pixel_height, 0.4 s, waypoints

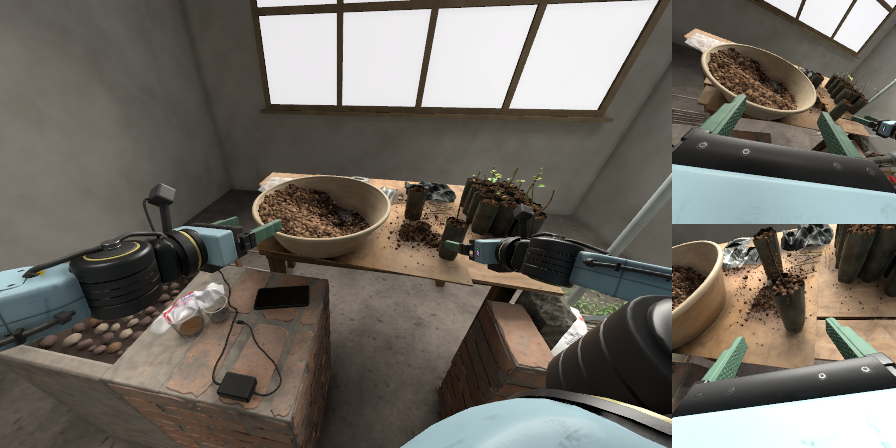R 354 366 467, -4 50 86, 100 0 4, 110. L -162 242 371, 41 22 88, 91 -18 -38, 100. Camera 499, 0 54 84, 100 0 0

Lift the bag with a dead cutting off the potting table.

R471243133500500500500 L270238213543522499500
